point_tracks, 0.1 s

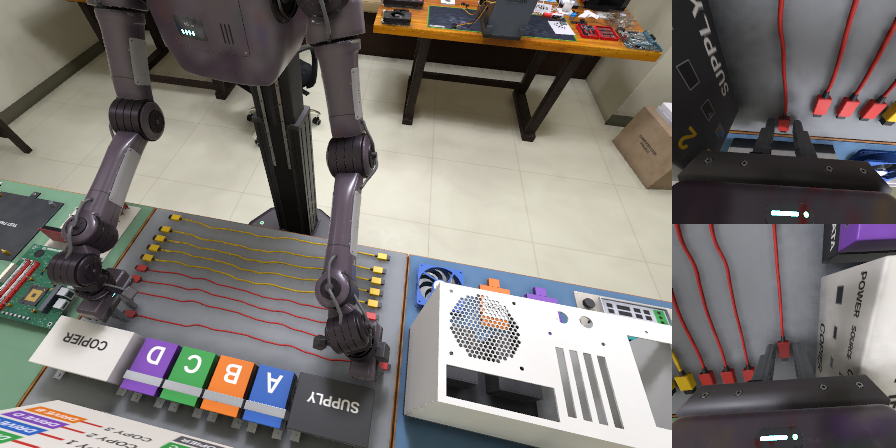R -523 220 781, -2 63 78, -18 76 -62, 25. L 100 320 715, 38 60 71, 21 -80 56, 25. Base. Camera 1540, 1 -58 -82
0: (99.9, 288.4, 0.688)
1: (132.1, 302.4, 0.795)
2: (121.5, 319.2, 0.767)
10: (361.8, 345.6, 0.630)
11: (379.6, 351.9, 0.728)
12: (377.0, 372.7, 0.703)
base: (0.000, 0.000, 0.000)

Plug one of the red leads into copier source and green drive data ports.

0: (100.8, 289.2, 0.691)
1: (129.9, 307.6, 0.790)
2: (125.2, 315.0, 0.778)
10: (361.7, 346.1, 0.633)
11: (378.6, 357.9, 0.724)
12: (377.5, 367.2, 0.712)
